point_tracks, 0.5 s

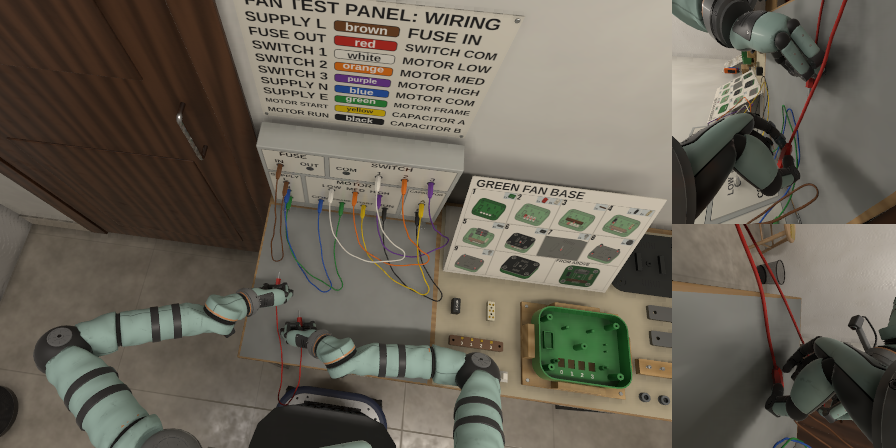R -93 252 1123, -5 -33 94, -100 8 -2, 10, tips 14 23 91, 14 56 92, 6 37 62. L -145 152 1111, 4 -33 94, -100 -5 2, 1, tips 15 -29 90, 17 -48 91, 6 -38 53. Base. Camera 1146, 0 -36 -93
0: (296.7, 350.2, 1.010)
1: (304.2, 321.5, 1.123)
2: (292.3, 322.5, 1.123)
3: (0.014, 0.023, 0.091)
4: (0.014, 0.056, 0.092)
5: (0.006, 0.037, 0.062)
10: (268.9, 307.8, 0.997)
11: (273.3, 283.4, 1.111)
12: (281.7, 283.8, 1.110)
13: (0.015, -0.029, 0.090)
14: (0.017, -0.048, 0.091)
15: (0.006, -0.038, 0.053)
base: (0.000, 0.000, 0.000)

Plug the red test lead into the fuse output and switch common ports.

0: (297.1, 350.7, 1.017)
1: (303.7, 322.1, 1.131)
2: (293.4, 323.0, 1.130)
3: (0.015, 0.027, 0.090)
4: (0.015, 0.051, 0.092)
5: (0.006, 0.036, 0.062)
10: (269.0, 307.8, 0.997)
11: (273.6, 283.4, 1.111)
12: (281.5, 283.8, 1.110)
13: (0.016, -0.036, 0.087)
14: (0.018, -0.041, 0.087)
15: (0.006, -0.037, 0.053)
